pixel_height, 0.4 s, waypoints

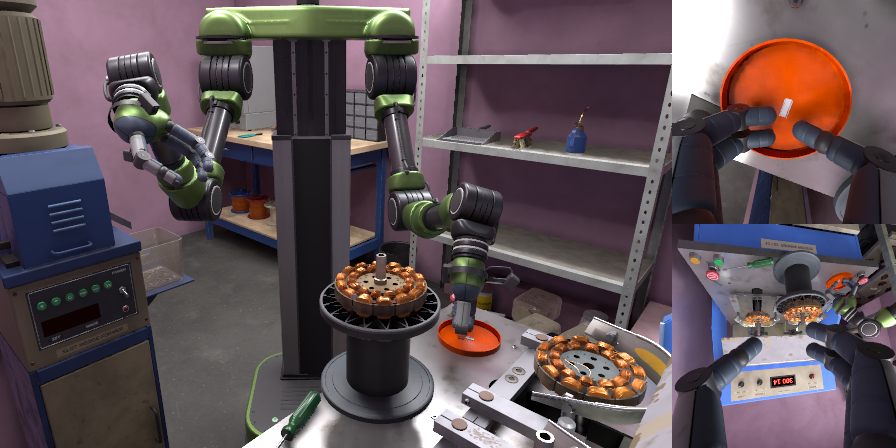R -228 163 710, 69 62 -37, 48 -1 88, 43, tips 0 -31 145, 12 29 146, -12 29 146. L 228 472 743, 0 100 0, -32 0 -95, 14, tips 0 16 129, 12 -15 130, -12 -14 130. Camera 480, 0 33 94, 100 0 0

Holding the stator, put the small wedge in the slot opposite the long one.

R188172317500500500501t500500500i500500500m500500500 L461337001500500500501t500500500i500500500m500500500
